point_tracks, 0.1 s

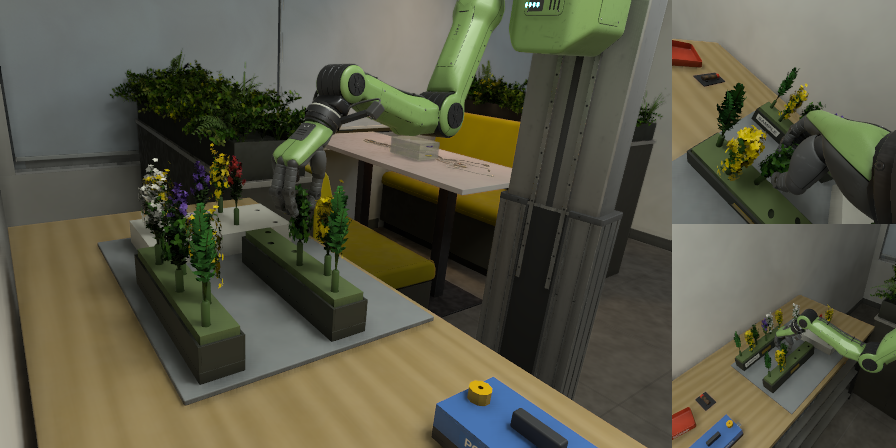R -59 -31 832, -4 95 32, -69 21 -69, 28, tips 15 26 124, 23 69 125, 6 69 125, -10 40 59. Base. Camera 439, 6 -94 -33
0: (301.0, 132.9, 0.793)
1: (310.4, 202.0, 0.848)
2: (289.3, 207.2, 0.815)
3: (0.015, 0.026, 0.124)
4: (0.023, 0.069, 0.125)
5: (0.006, 0.069, 0.125)
6: (-0.010, 0.040, 0.059)
base: (0.000, 0.000, 0.000)

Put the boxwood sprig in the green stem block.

0: (300.5, 141.6, 0.799)
1: (306.4, 210.5, 0.848)
2: (292.6, 214.2, 0.826)
3: (0.016, 0.043, 0.119)
4: (0.023, 0.061, 0.123)
5: (0.006, 0.061, 0.122)
6: (-0.010, 0.041, 0.058)
